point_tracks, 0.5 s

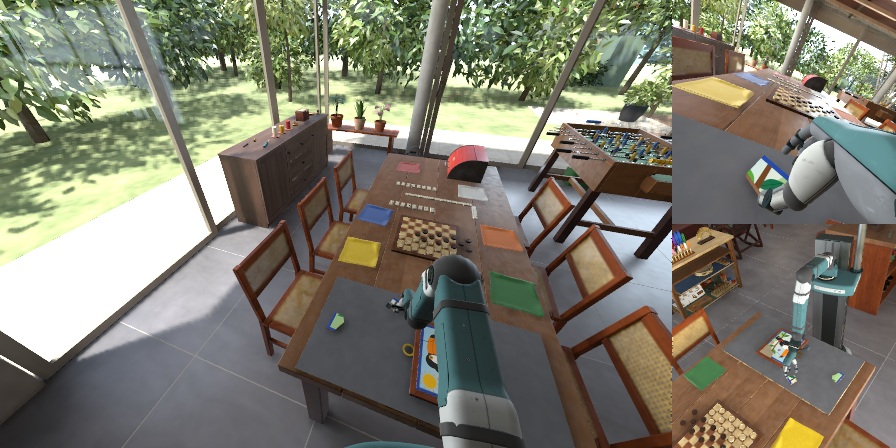R 270 335 1045, -22 53 82, 53 -65 55, 40, tips 15 9 125, 15 84 125, 6 44 75. Base. Camera 1715, 0 -79 -61
0: (411.8, 293.6, 0.946)
1: (395.7, 307.7, 1.028)
2: (401.0, 296.1, 1.061)
3: (0.015, 0.009, 0.125)
4: (0.015, 0.084, 0.125)
5: (0.006, 0.044, 0.075)
base: (0.000, 0.000, 0.000)

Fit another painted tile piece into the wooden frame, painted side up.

0: (419.1, 299.7, 0.934)
1: (395.3, 305.6, 1.023)
2: (404.3, 297.6, 1.052)
